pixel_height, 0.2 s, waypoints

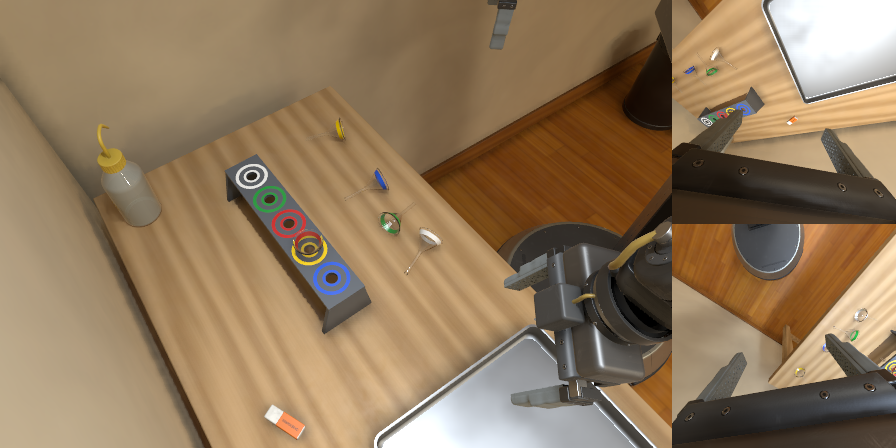R 240 509 745, 0 100 0, -14 0 -99, 110. L 169 504 196, -35 92 15, -10 12 -99, 110. Camera 802, -4 83 56, 100 4 0

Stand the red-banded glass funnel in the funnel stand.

R495017293 L501372268506498515500
